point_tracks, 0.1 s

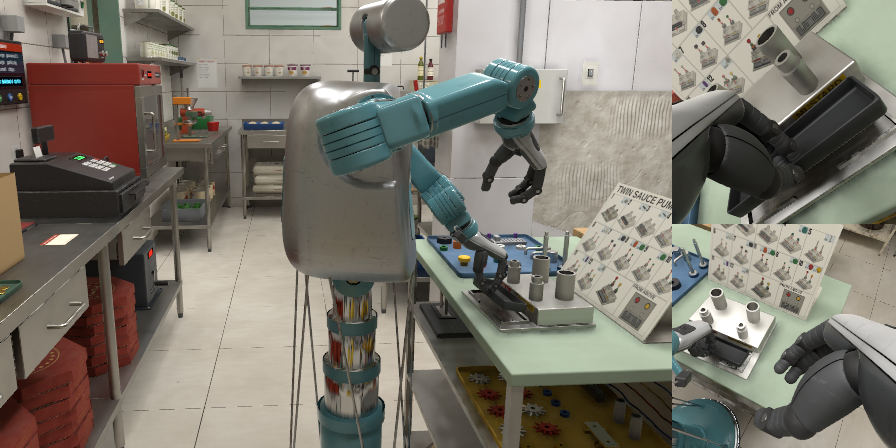R 302 -63 1110, -36 71 61, 93 29 21, 40, tips 15 19 125, 21 74 125, 4 74 125. L 354 147 1409, 0 97 23, -98 4 -18, 0, tips 15 -39 124, 24 -52 126, 7 -54 125. Base. Camera 529, 0 -97 -23
0: (537.3, 136.3, 1.036)
1: (485.9, 183.5, 1.103)
2: (514.9, 193.5, 1.116)
3: (0.015, 0.019, 0.125)
4: (0.021, 0.074, 0.125)
5: (0.004, 0.074, 0.125)
10: (490.6, 236.4, 1.381)
11: (483.6, 286.9, 1.407)
12: (491.7, 286.3, 1.410)
13: (0.015, -0.039, 0.124)
14: (0.024, -0.052, 0.126)
15: (0.007, -0.054, 0.125)
base: (0.000, 0.000, 0.000)

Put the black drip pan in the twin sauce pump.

0: (537.4, 136.3, 1.036)
1: (486.1, 183.5, 1.103)
2: (515.0, 193.5, 1.116)
5: (0.004, 0.074, 0.124)
10: (490.6, 237.9, 1.381)
11: (483.6, 288.4, 1.406)
12: (491.6, 287.8, 1.410)
13: (0.017, -0.048, 0.121)
14: (0.022, -0.046, 0.124)
15: (0.006, -0.050, 0.124)
